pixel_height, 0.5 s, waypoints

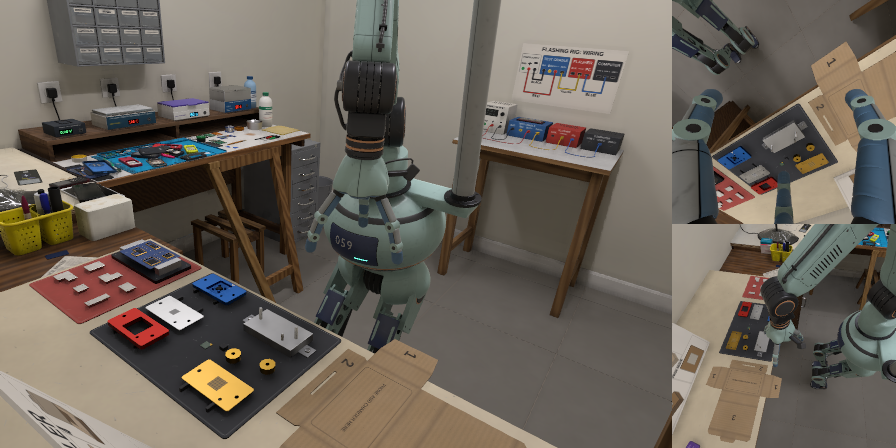R 56 338 694, 1 100 0, -18 0 -98, 142, tips 0 -82 147, 71 41 147, -71 41 147. Base. Camera 514, 2 41 91, 100 -6 0

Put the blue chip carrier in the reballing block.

R279278103500551500500i500500500m500500500 B500500500
